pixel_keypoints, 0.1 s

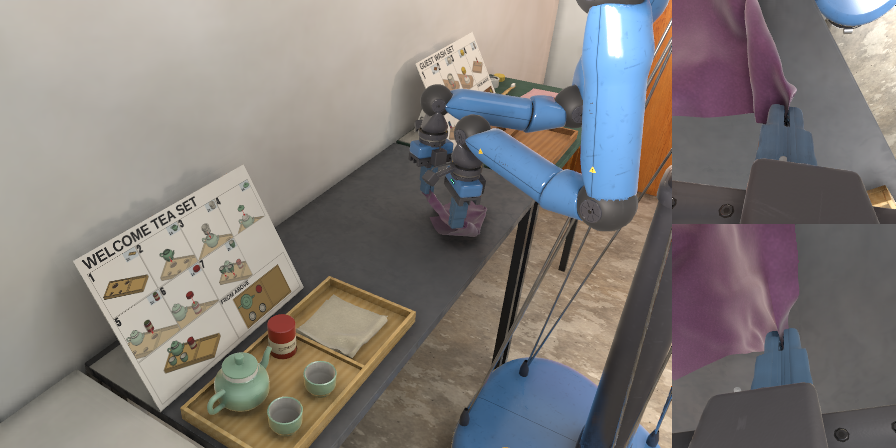R 227 -91 1552, -3 87 50, -91 18 -36, 2. L 273 -6 1421, -4 82 57, 21 57 -80, 2. Base. Camera 863, 1 -84 -54

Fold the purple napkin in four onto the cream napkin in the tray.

R602351501602420496592421496 L631407482622480485619467489 B500500500
